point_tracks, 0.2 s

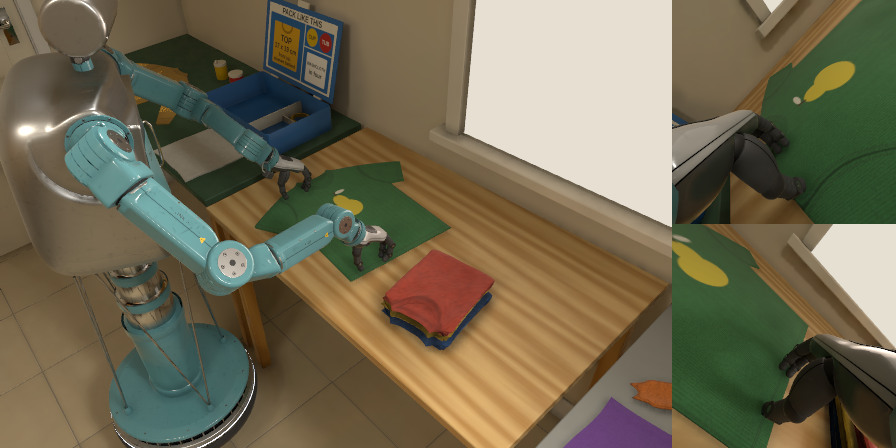R 90 92 1403, 7 77 64, 83 -40 39, 52, tips 15 14 124, 21 81 125, 4 80 125. L -120 -98 1654, 8 77 64, -83 41 -39, 51, tips 15 -14 124, 21 -80 125, 4 -80 125. Base. Camera 989, -7 -77 -64
0: (369.0, 223.2, 1.327)
1: (359.2, 265.7, 1.389)
2: (382.0, 253.5, 1.417)
3: (0.015, 0.014, 0.124)
4: (0.021, 0.081, 0.125)
5: (0.004, 0.080, 0.125)
10: (289.5, 156.2, 1.577)
11: (284.5, 194.8, 1.640)
12: (304.8, 185.7, 1.668)
13: (0.015, -0.014, 0.124)
14: (0.021, -0.080, 0.125)
15: (0.004, -0.080, 0.125)
base: (0.000, 0.000, 0.000)

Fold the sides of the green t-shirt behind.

0: (368.8, 224.7, 1.329)
1: (359.3, 266.8, 1.392)
2: (381.1, 255.2, 1.418)
3: (0.016, 0.018, 0.124)
4: (0.021, 0.078, 0.125)
5: (0.005, 0.079, 0.125)
10: (289.6, 157.4, 1.580)
11: (284.5, 195.7, 1.643)
12: (304.4, 186.9, 1.670)
13: (0.015, -0.017, 0.124)
14: (0.021, -0.078, 0.125)
15: (0.005, -0.079, 0.125)
